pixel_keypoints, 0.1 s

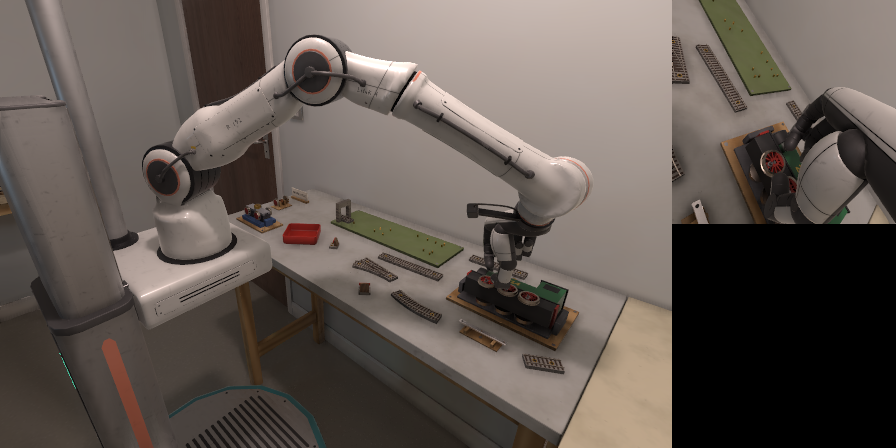R 347 115 785, 1 90 43, 18 -43 89, 21, tips 23 37 155, 24 95 157, 9 62 96, -14 60 84, -31 59 77. Camera 1376, -2 -91 -42

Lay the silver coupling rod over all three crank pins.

R665507470654587477653574469t501501500i500501500m500500508r500497507l501497505
